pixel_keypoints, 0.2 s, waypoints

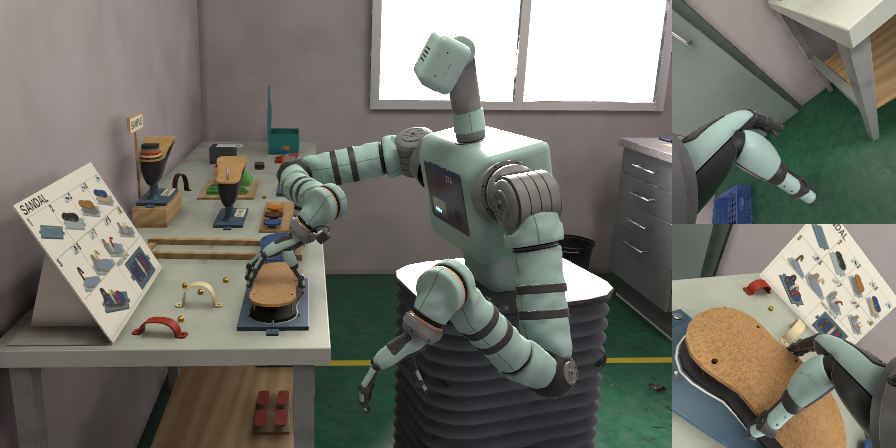R -128 127 1413, -5 97 22, -100 -5 -3, 81, tips 12 -17 100, 18 94 102, 3 94 103. L 95 280 1091, 11 95 30, 96 -18 22, 81, tips 13 10 103, 18 -89 104, 3 -90 105. Base. Camera 548, 1 -96 -27

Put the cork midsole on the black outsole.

R441518503t499502501i500497501m500497501 L550656500585744500528766500 B500500500
